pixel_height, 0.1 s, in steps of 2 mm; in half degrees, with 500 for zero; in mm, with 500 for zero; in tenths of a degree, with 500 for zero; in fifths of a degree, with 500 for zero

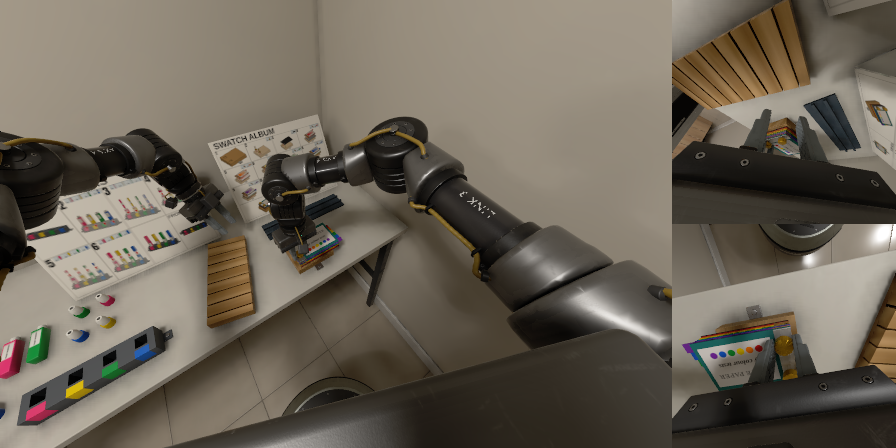R -113 575 386, 0 100 0, -80 0 -60, 24. L -336 522 453, 43 90 -10, 24 0 97, 36. Base. Head -12 49. Camera 1448, 0 75 66, 100 0 0

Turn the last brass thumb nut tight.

R298252436500491500510 L226224463
